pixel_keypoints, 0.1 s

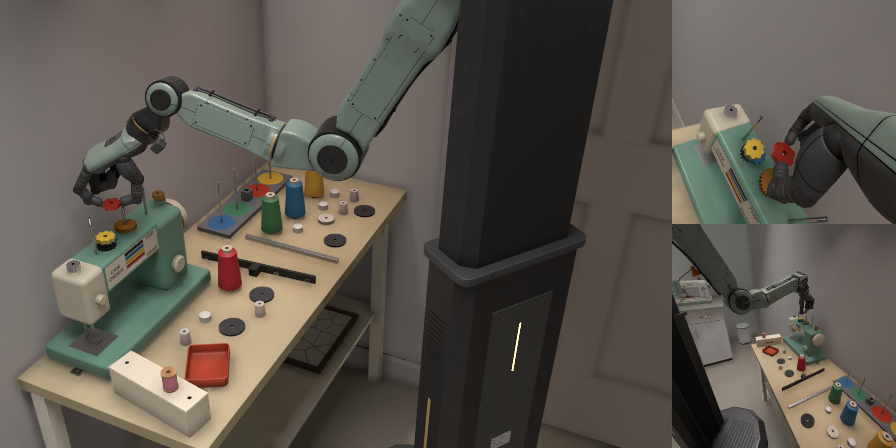R -452 -37 1565, -5 85 53, -99 0 -10, 18, tips 22 30 129, 23 81 131, 8 54 76, -14 52 67. Base. Camera 1102, 0 -84 -54

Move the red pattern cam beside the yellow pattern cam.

R265410494276489493265488495t501509497i501491497m500500500r500500500 B500500500
